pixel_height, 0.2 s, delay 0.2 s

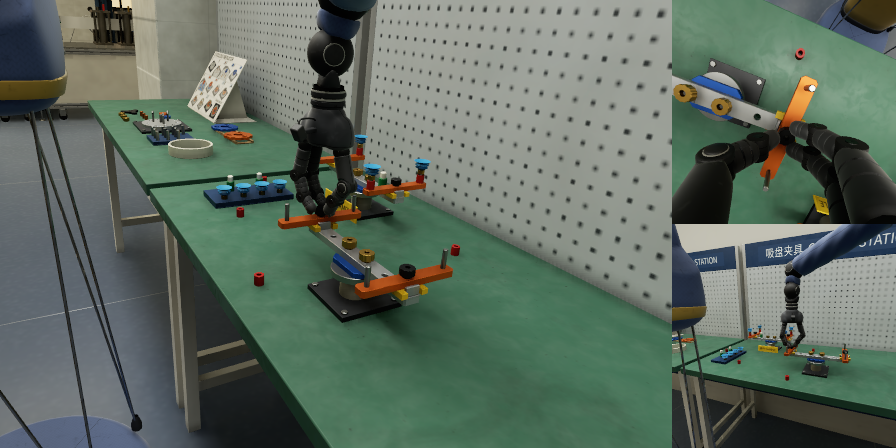R -3 315 866, 1 100 0, -74 1 67, 9, tips 0 -17 176, 15 16 178, -15 13 178. Base. Camera 446, 2 38 92, 100 -6 0

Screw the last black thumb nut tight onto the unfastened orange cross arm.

R321202131500574500491t500540476i500466482m500467482 B500500500
